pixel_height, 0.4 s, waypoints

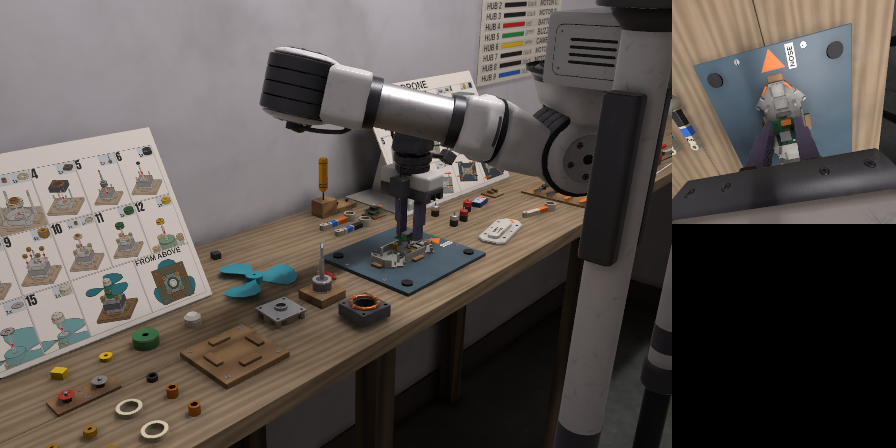R 137 452 1129, 0 100 0, 71 0 -70, 28. Base. Camera 504, 0 36 93, 100 0 0

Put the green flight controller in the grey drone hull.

R409232046500500500495 B500500500
